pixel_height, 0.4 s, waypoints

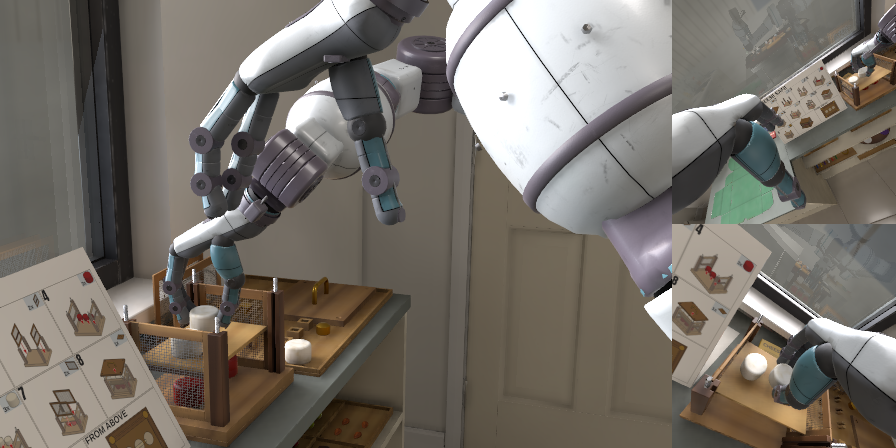R -191 399 1152, -5 100 4, -94 -6 34, 36, tips 21 28 153, 34 84 155, 9 85 154. L -26 133 665, 0 100 -1, 94 0 -33, 119, tips 21 14 152, 30 -130 154, 6 -130 154. Base. Camera 543, 0 23 97, 100 0 0

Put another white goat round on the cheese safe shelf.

R204322126500500500485t500501500i500499500m500499500 L303197410 B500500500
